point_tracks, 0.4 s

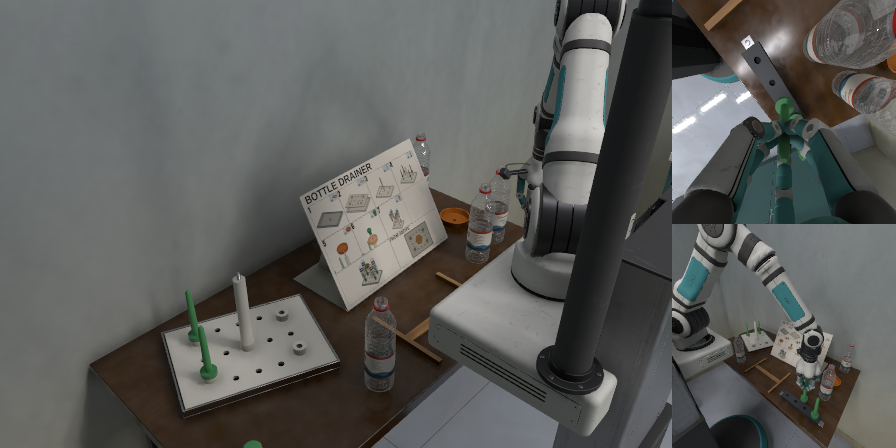R 495 -33 1540, 2 84 54, 66 -42 62, 9, tips 0 -11 147, 11 -3 147, 8 10 146, -7 11 147, -11 -3 147. Base. Camera 997, -2 -84 -54
0: (542.1, 166.8, 1.476)
1: (531.8, 212.2, 1.531)
2: (537.1, 207.5, 1.549)
3: (0.000, -0.011, 0.147)
4: (0.011, -0.003, 0.147)
5: (0.008, 0.010, 0.146)
6: (-0.007, 0.011, 0.147)
7: (-0.011, -0.003, 0.147)
base: (0.000, 0.000, 0.000)

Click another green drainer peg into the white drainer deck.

0: (510.1, 166.5, 1.441)
1: (502.1, 212.3, 1.499)
2: (505.2, 208.6, 1.513)
3: (0.000, 0.000, 0.140)
4: (-0.006, 0.002, 0.137)
5: (-0.001, -0.002, 0.138)
6: (0.002, -0.003, 0.137)
7: (0.006, 0.002, 0.137)
